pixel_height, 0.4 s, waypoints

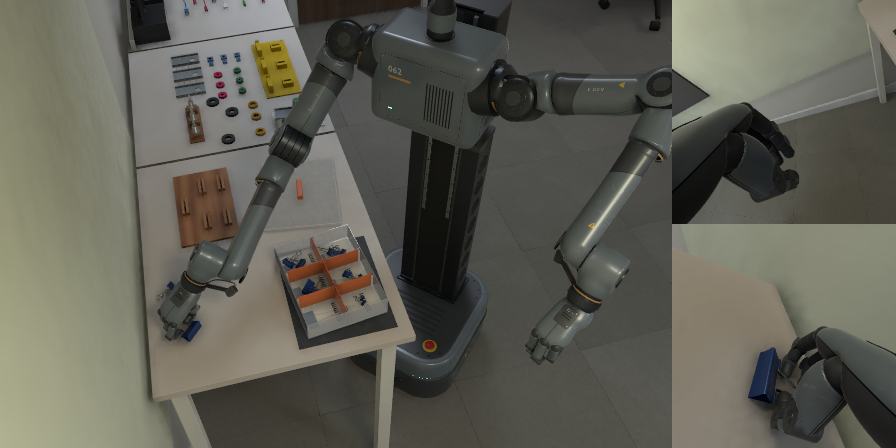R -426 1383 909, -18 98 11, -65 -4 -76, 6, tips 17 30 107, 25 60 108, 6 44 71, -13 40 63. L 391 1182 715, -1 100 1, 75 -1 66, 15, tips 17 -31 123, 25 -63 125, 6 -63 125, -13 -41 67. Base. Camera 1383, -2 74 67, 100 3 0

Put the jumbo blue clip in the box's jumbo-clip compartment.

R177317041501500500494t501505499i500494498m500500496r500500496 L541347201500500500501t500500500i500500500m500500500r500500500 B500500500
